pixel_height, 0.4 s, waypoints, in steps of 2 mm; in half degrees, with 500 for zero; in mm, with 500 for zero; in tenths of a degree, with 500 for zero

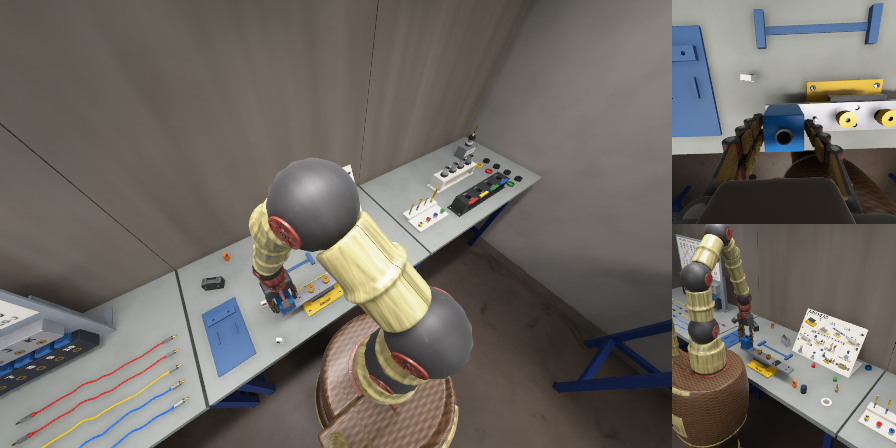R -190 838 302, -1 100 1, 83 0 55, 66. Base. Camera 1822, 0 78 63, 100 0 0

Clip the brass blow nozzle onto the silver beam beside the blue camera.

R282296511 B500500500
